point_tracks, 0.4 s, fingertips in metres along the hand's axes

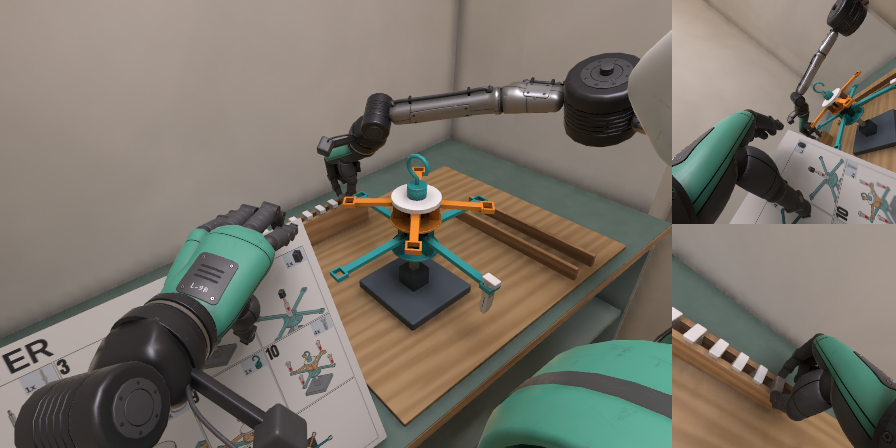R 16 -64 920, 9 81 58, -58 -43 69, 9, tips 15 28 124, 16 62 125, 6 44 72, -10 40 64, -21 39 58. L -72 58 449, 8 22 97, -32 93 -18, 96, tips 15 12 123, 21 -106 124, 4 -106 125, -13 -107 122, -28 -104 102. Base. Camera 565, -9 -81 -57
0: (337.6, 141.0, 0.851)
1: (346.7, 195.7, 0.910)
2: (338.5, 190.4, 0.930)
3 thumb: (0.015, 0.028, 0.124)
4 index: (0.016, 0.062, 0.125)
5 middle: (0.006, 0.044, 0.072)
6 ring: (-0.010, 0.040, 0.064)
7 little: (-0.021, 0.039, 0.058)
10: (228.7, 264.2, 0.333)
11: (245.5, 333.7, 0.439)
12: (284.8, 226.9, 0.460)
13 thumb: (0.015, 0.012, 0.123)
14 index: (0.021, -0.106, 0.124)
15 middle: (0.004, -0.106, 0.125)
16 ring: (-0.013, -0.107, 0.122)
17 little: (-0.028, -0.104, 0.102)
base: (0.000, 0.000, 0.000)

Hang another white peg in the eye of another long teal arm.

0: (336.4, 128.8, 0.836)
1: (344.3, 184.4, 0.899)
2: (338.6, 180.9, 0.913)
3 thumb: (0.016, 0.040, 0.121)
4 index: (0.017, 0.051, 0.122)
5 middle: (0.006, 0.044, 0.069)
6 ring: (-0.010, 0.040, 0.059)
7 little: (-0.020, 0.040, 0.055)
10: (228.7, 264.2, 0.333)
11: (245.4, 333.7, 0.439)
12: (284.7, 226.9, 0.460)
